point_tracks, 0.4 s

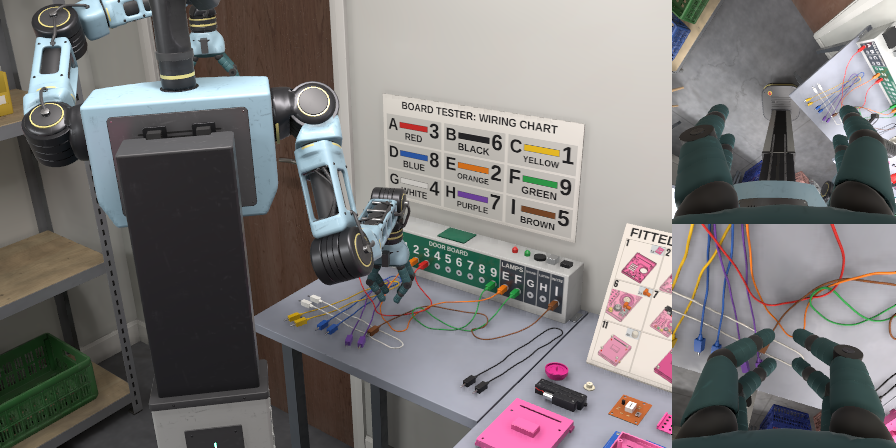R 125 156 1729, 6 91 40, 96 6 -27, 18, tips 19 -17 131, 19 17 131, -19 17 131, -19 -17 131. L -283 -303 1727, 5 91 40, 99 -9 8, 112, tips 19 66 131, 19 -66 131, -19 -66 131, -19 66 131. Base. Camera 936, -5 -91 -40
0: (388.7, 244.0, 1.681)
1: (382.0, 291.1, 1.734)
2: (398.3, 292.4, 1.724)
3: (0.019, -0.017, 0.131)
4: (0.019, 0.017, 0.131)
5: (-0.019, 0.017, 0.131)
6: (-0.019, -0.017, 0.131)
10: (203.6, 35.6, 1.678)
11: (239.1, 87.1, 1.732)
12: (180.6, 91.5, 1.722)
13: (0.019, 0.066, 0.131)
14: (0.019, -0.066, 0.131)
15: (-0.019, -0.066, 0.131)
16: (-0.019, 0.066, 0.131)
base: (0.000, 0.000, 0.000)

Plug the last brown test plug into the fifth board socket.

0: (371.5, 250.4, 1.667)
1: (367.0, 295.9, 1.727)
2: (379.8, 300.9, 1.703)
3: (0.019, -0.018, 0.131)
10: (203.0, 35.7, 1.679)
11: (238.6, 87.2, 1.732)
12: (180.1, 91.7, 1.722)
